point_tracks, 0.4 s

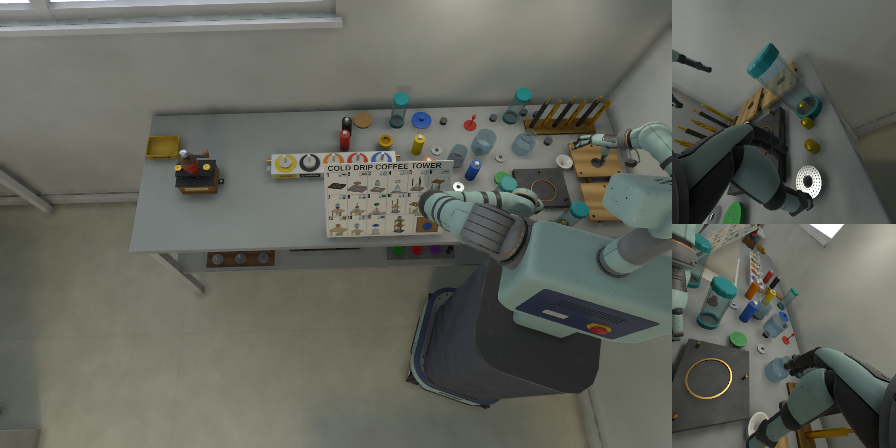R 832 -229 1417, 1 40 92, -77 -58 26, 81, tips 13 -10 103, 18 89 104, 3 90 105. L 665 -30 1494, 1 39 92, -88 44 -18, 57, tips 13 -5 105, 18 -74 106, 4 -74 105. Base. Camera 1419, -1 -40 -92
0: (608.4, 131.9, 1.307)
1: (601.7, 161.8, 1.403)
2: (573.5, 145.3, 1.430)
3: (0.013, -0.010, 0.103)
4: (0.018, 0.089, 0.104)
5: (0.003, 0.090, 0.105)
10: (541.1, 199.1, 1.384)
11: (517.4, 219.3, 1.487)
12: (535.0, 209.6, 1.501)
13: (0.013, -0.005, 0.105)
14: (0.018, -0.074, 0.106)
15: (0.004, -0.074, 0.105)
base: (0.000, 0.000, 0.000)

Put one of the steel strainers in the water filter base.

0: (608.3, 131.9, 1.306)
1: (601.7, 161.9, 1.403)
2: (573.5, 145.3, 1.430)
10: (540.0, 199.7, 1.389)
11: (516.3, 219.7, 1.493)
12: (534.1, 210.2, 1.506)
